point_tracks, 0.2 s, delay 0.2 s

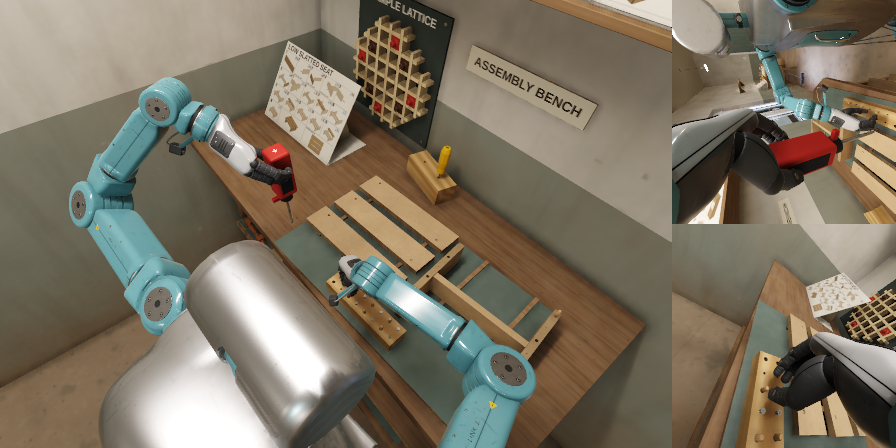R 34 159 991, 0 65 76, -27 -74 62, 17, tips 15 31 125, 23 63 125, 6 63 126. L -112 -112 757, 68 9 73, -51 -66 55, 36, tips 16 -21 124, 23 -72 126, 7 -71 125. Base. Camera 959, 0 -64 -77
0: (349.5, 258.5, 0.899)
1: (350.5, 291.8, 0.979)
2: (346.3, 279.7, 1.002)
3: (0.015, 0.031, 0.125)
4: (0.023, 0.063, 0.125)
5: (0.006, 0.063, 0.126)
10: (222.2, 151.8, 0.670)
11: (271.1, 157.3, 0.773)
12: (283.4, 173.7, 0.742)
13: (0.016, -0.021, 0.124)
14: (0.023, -0.072, 0.126)
15: (0.007, -0.071, 0.125)
base: (0.000, 0.000, 0.000)

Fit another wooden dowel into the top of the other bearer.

0: (349.6, 259.6, 0.902)
1: (350.4, 292.6, 0.982)
2: (346.3, 280.5, 1.005)
10: (222.1, 151.7, 0.669)
11: (272.7, 159.3, 0.768)
12: (281.7, 171.2, 0.745)
13: (0.020, -0.057, 0.111)
14: (0.021, -0.052, 0.120)
15: (0.006, -0.053, 0.118)
